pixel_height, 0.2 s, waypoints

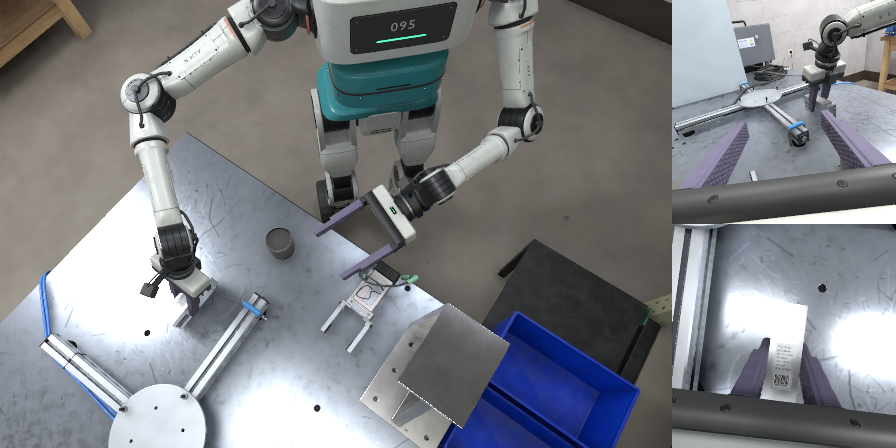R -396 1032 215, -20 94 -27, -81 0 59, 36. L -41 885 291, -85 18 -49, -50 0 87, 100. Camera 1085, -4 93 37, 100 4 0

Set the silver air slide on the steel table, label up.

R187303052500500500464 L332251200
